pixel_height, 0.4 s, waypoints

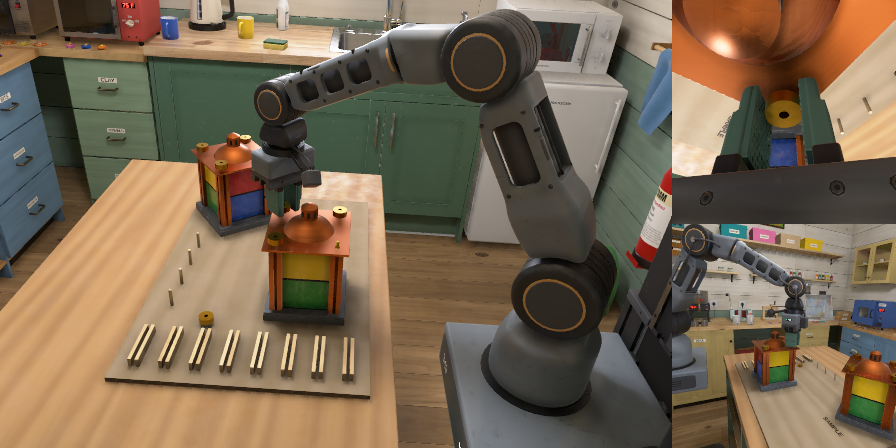R -69 472 843, 0 100 0, -75 0 -66, 23. Base. Camera 649, 3 52 86, 100 -5 0

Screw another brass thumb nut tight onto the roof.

R282203177500575500477 B500500500
